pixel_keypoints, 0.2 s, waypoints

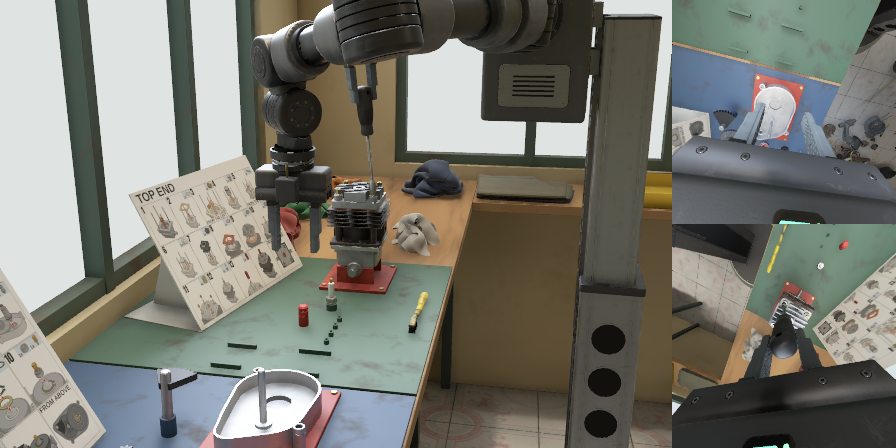R 58 -268 1639, 11 95 30, -88 23 -41, 32. L -64 30 1232, 1 96 29, 97 5 -22, 52. Base. Camera 1435, -1 -96 -28

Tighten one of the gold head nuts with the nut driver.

R525220501534305497525308505 L457416500 B500500500
